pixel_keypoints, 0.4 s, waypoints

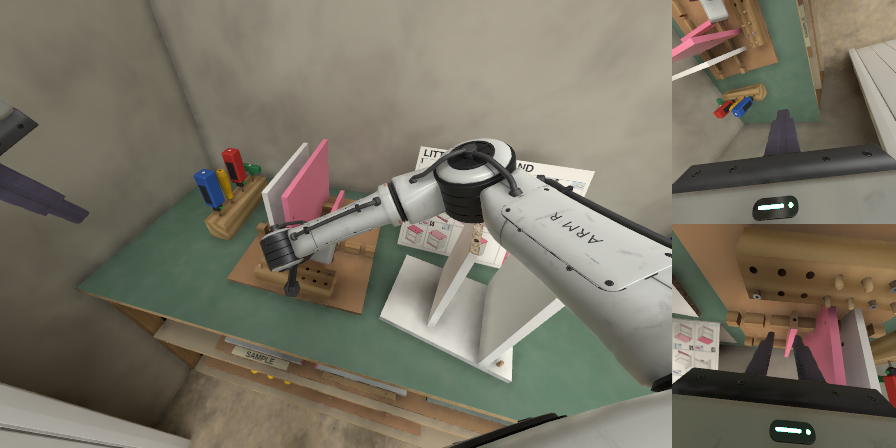R -36 46 666, 21 1 98, -95 -25 21, 36. L -360 -17 332, -14 33 93, -42 83 -36, 0. Base. Head -15 43. Camera 588, 0 -73 -69

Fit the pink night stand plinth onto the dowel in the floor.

R467537546490532539472524537 L131406500230489500241471500 B500500500
